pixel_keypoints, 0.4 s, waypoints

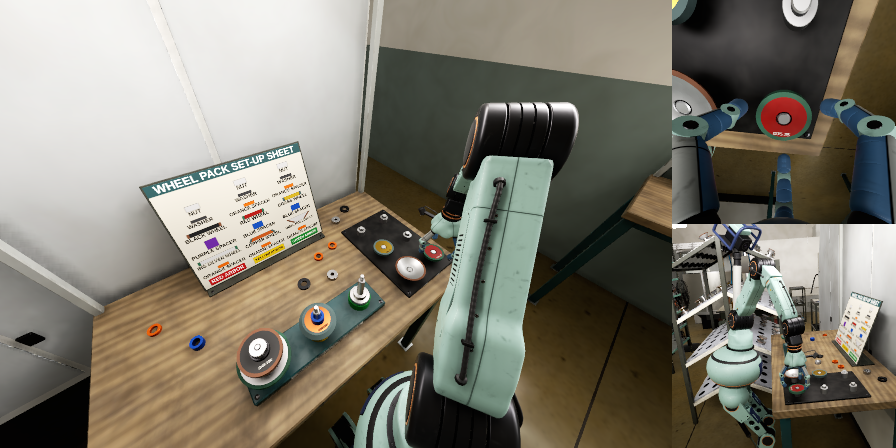R 357 82 801, 0 72 70, 97 -16 17, 91, tips 0 -54 147, 47 27 146, -46 27 146. Base. Head -36 44. Camera 1536, 0 -72 -69

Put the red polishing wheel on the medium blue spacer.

R609500506585539508610531505t500505500i495498500m505497500 B499500500
